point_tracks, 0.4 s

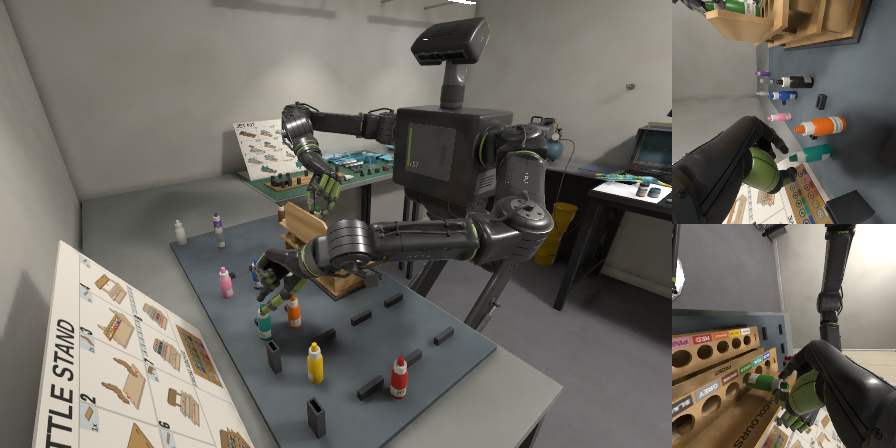R -41 -34 771, -23 96 -13, 91 17 -37, 6, tips 15 31 124, 16 60 125, 7 45 63, -10 42 56, -22 42 51. L -135 146 600, -65 76 7, 37 39 -84, 12, tips 15 -28 125, 16 -66 126, 6 -43 74, -10 -40 66, -22 -39 60. Base. Camera 1283, -1 -91 -42
0: (329.6, 162.4, 0.787)
1: (313.1, 208.3, 0.776)
2: (322.8, 209.9, 0.766)
3: (0.015, 0.031, 0.124)
4: (0.016, 0.060, 0.125)
5: (0.007, 0.045, 0.063)
6: (-0.010, 0.042, 0.056)
7: (-0.022, 0.042, 0.051)
10: (304.5, 252.6, 0.592)
11: (265.0, 305.6, 0.587)
12: (262.0, 295.5, 0.614)
13: (0.015, -0.028, 0.125)
14: (0.016, -0.066, 0.126)
15: (0.006, -0.043, 0.074)
16: (-0.010, -0.040, 0.066)
17: (-0.022, -0.039, 0.060)
base: (0.000, 0.000, 0.000)

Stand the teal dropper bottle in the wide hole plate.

0: (329.8, 165.7, 0.790)
1: (314.4, 211.6, 0.778)
2: (321.7, 212.9, 0.771)
3: (0.016, 0.042, 0.121)
4: (0.017, 0.051, 0.123)
6: (-0.011, 0.042, 0.056)
10: (304.9, 261.1, 0.600)
11: (265.3, 311.5, 0.600)
12: (263.4, 305.0, 0.617)
13: (0.015, -0.035, 0.125)
14: (0.016, -0.059, 0.126)
15: (0.006, -0.043, 0.075)
17: (-0.021, -0.039, 0.060)
